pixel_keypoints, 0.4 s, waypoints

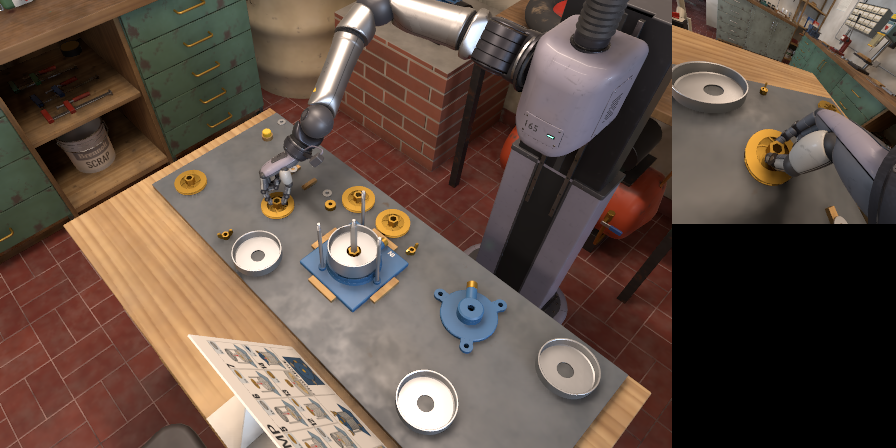R -134 -54 1147, 1 87 49, -100 3 -3, 8, tips 13 24 104, 13 52 105, 5 37 55, -9 35 49. Base. Camera 1755, -3 -62 -78

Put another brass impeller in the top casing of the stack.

R436369456448447459439448457t500508498i501491497m500501498r500501499
